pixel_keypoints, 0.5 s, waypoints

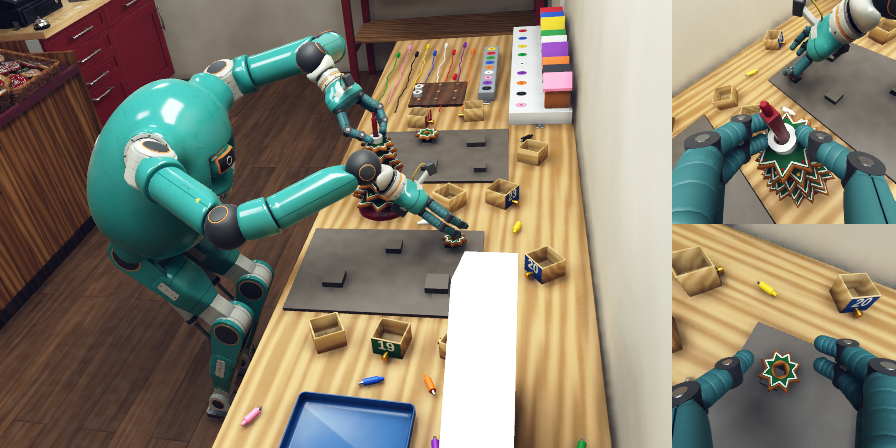R 247 -5 1369, 82 46 35, 16 39 -90, 55, tips 0 -37 145, 12 36 146, -12 36 147. L 87 -206 1477, 62 77 -14, -78 57 -26, 21, tips 0 19 146, 12 -18 147, -12 -21 147. Base. Camera 866, -14 -82 -56

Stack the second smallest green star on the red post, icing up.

R571455500609484502622506498t500500500i500500500m500500500 L504304499524375496549350502t500519500i500481500m500483500 B500500500
